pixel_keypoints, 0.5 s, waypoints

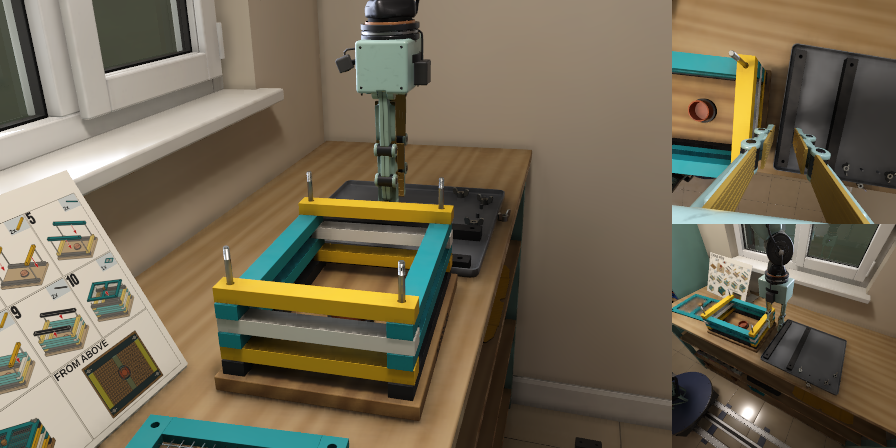R 93 -63 1078, 4 93 36, 32 -35 88, 38. Base. Camera 492, -5 -93 -37

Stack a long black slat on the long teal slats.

R554404538550513540560495537
